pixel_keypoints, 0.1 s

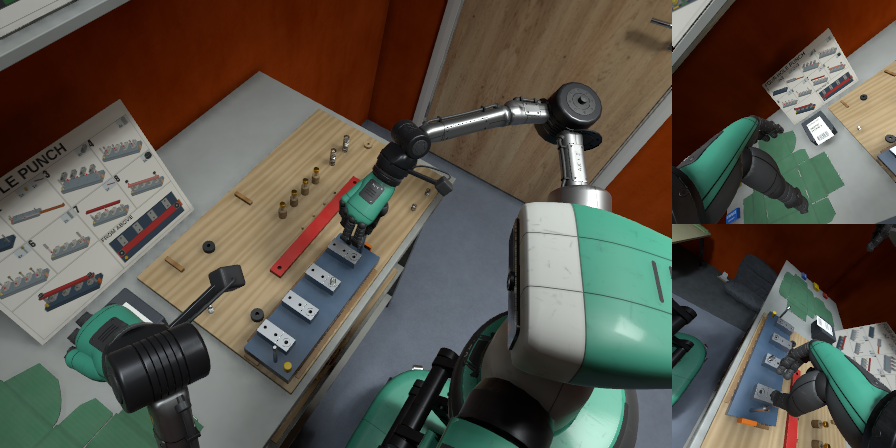R 53 22 975, -10 56 82, -69 56 -46, 24, tips 15 27 125, 24 66 125, 6 66 125, -10 40 66, -22 39 59. L -238 160 584, -8 55 83, 83 50 -25, 96, tips 15 12 123, 21 -106 124, 4 -106 125, -13 -107 122, -28 -104 102. Base. Camera 1813, 8 -55 -83

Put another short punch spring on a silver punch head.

R555435539551481534536496537t500500500r500500500l500500500 L275636500 B500500500
